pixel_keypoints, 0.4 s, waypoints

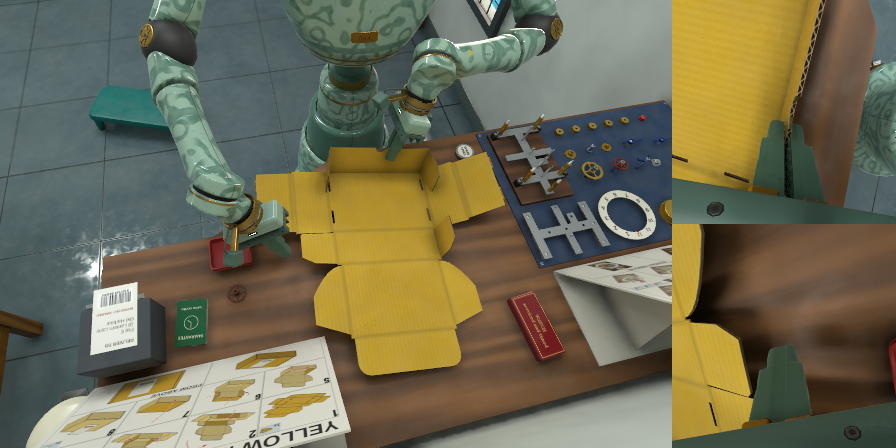R -104 52 759, 41 51 75, -90 33 27, 0. L 121 -156 843, -28 63 72, -16 -77 62, 3. Base. Camera 757, 2 -44 -90

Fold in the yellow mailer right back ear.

R434490500473534500461540501 L574326503551392501553399506 B500500500
